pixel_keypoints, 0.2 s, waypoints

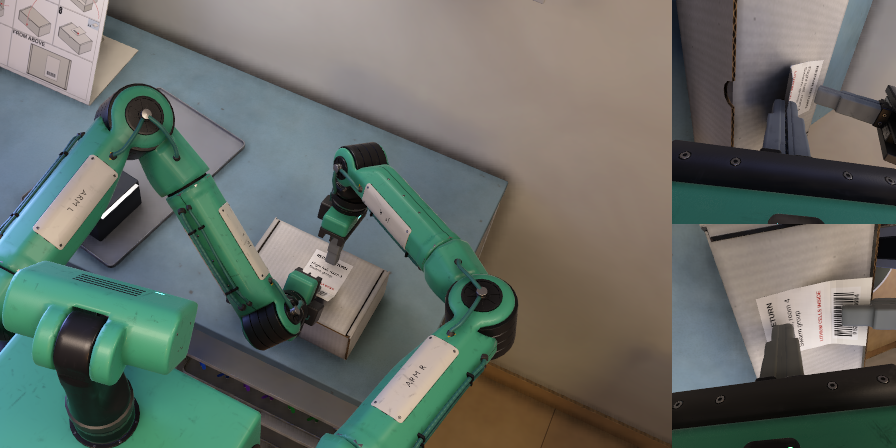R -5 59 1706, -22 76 61, -40 50 -77, 0. L -41 118 1665, 29 -17 94, 36 -89 -28, 0. Base. Camera 2356, 8 -57 -82

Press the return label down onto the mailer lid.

R511478506498548507493559505 L453625501479586500473610502 B500500500
